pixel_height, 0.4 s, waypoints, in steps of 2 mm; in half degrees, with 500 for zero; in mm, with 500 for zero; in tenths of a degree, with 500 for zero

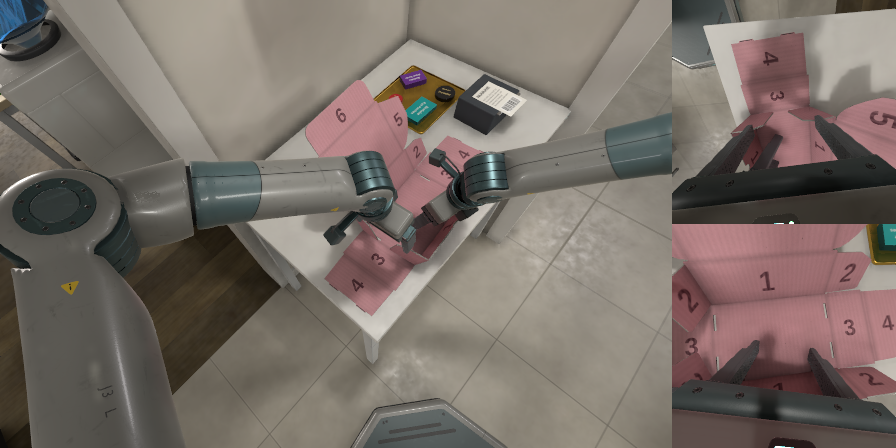R 154 720 405, -20 94 29, 82 0 57, 90. L 37 645 327, 14 97 19, -77 -2 64, 112. Base. Camera 1539, -9 88 47, 99 10 0

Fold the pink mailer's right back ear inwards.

R428215405499501499501 L386233439498500500461 B500500500
